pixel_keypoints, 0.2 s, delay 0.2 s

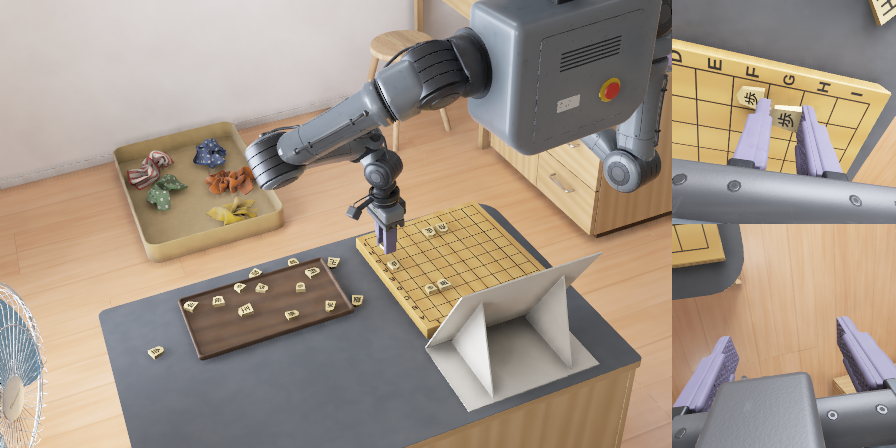R 415 -244 2165, -23 70 68, -43 -70 57, 94. L 118 46 2004, 7 80 60, -43 -52 74, 26. Base. Camera 1305, -7 -80 -59

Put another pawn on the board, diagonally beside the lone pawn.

R680297500675376500651333500 L562464508560519507567533509 B500500500
